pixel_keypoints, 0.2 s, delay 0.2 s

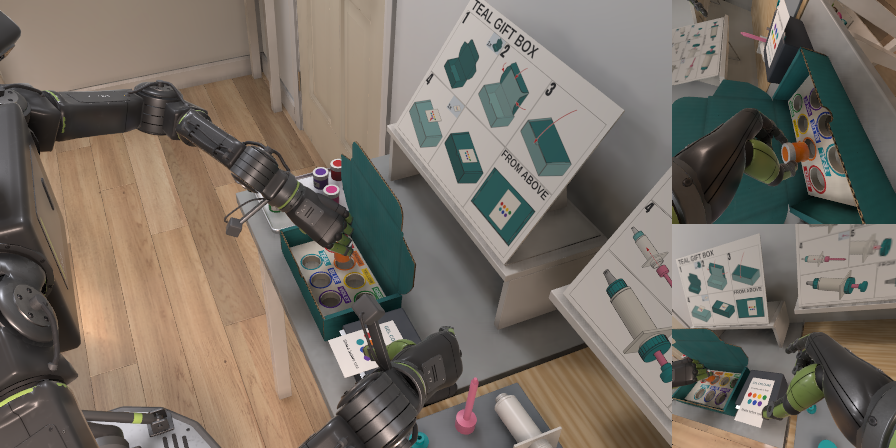R 97 156 893, -21 0 98, 96 -20 21, 64, tips 15 -6 124, 16 101 125, 6 44 74, -10 40 66, -21 39 59. L 8 37 1242, 44 33 84, -66 -51 55, 17, tips 15 -23 124, 15 -67 125, 6 -45 63, -10 -43 56, -22 -42 51. Base. Camera 951, -1 -73 -68

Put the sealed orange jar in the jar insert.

R604700500540685500602662501t500499500i500500500m500500500r500500499l500500500 L474515514501540509509549515t501488497i501511497m500500500r500500500l500500500 B500500500
